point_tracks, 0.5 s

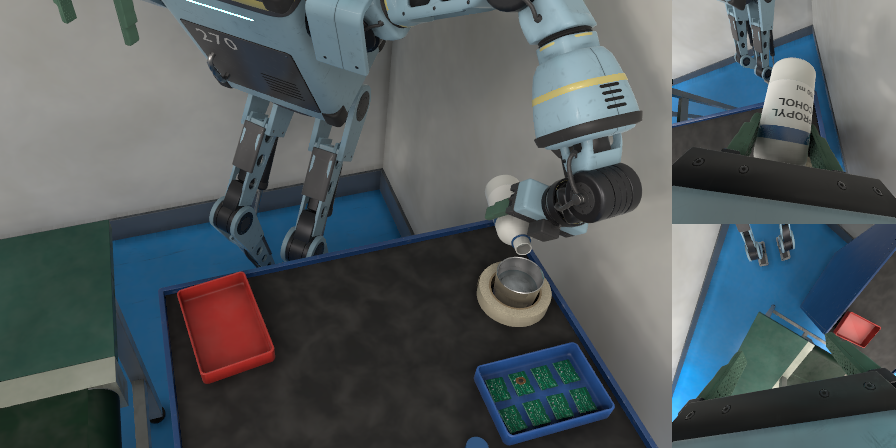R -338 -285 902, 0 68 74, 87 37 -33, 110. L 282 -6 1022, -32 17 93, 91 33 26, 59. Camera 1699, 0 -68 -74
0: (71.8, -62.3, 0.814)
1: (64.3, 11.0, 0.924)
2: (132.2, 34.8, 0.880)
10: (558.1, 204.7, 0.910)
11: (529.9, 227.2, 1.032)
12: (488.8, 210.7, 1.011)

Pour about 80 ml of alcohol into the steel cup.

0: (71.7, -62.3, 0.814)
1: (64.2, 11.0, 0.924)
2: (132.1, 34.8, 0.880)
10: (560.4, 211.9, 0.901)
11: (527.3, 220.4, 1.025)
12: (493.5, 208.1, 1.004)
